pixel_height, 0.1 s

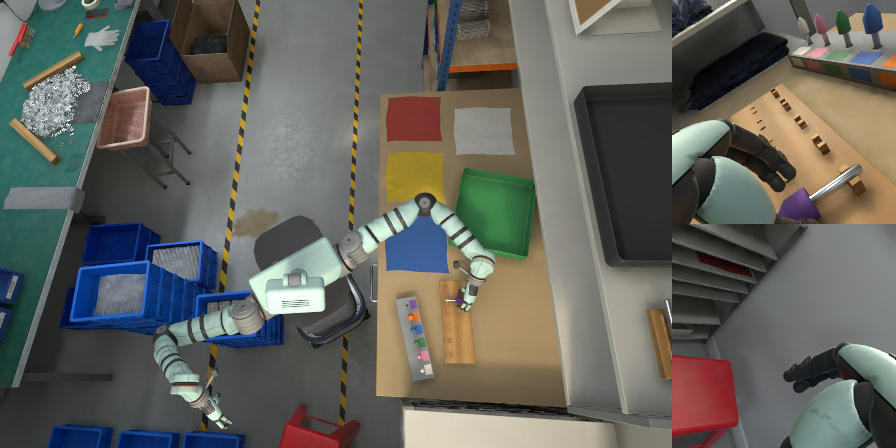R -562 1394 -93, 0 100 0, 48 0 -88, 81, tips 13 -10 103, 18 89 104, 3 90 105. L 272 1555 282, -29 96 -3, 4 4 100, 34, tips 12 -16 104, 18 -63 105, 3 -62 106. Base. Camera 1592, -12 92 37, 99 13 0

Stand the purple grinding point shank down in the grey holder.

R223408198500500500500 L458299033500500500499t500500500i500501500m500500500 B500500500
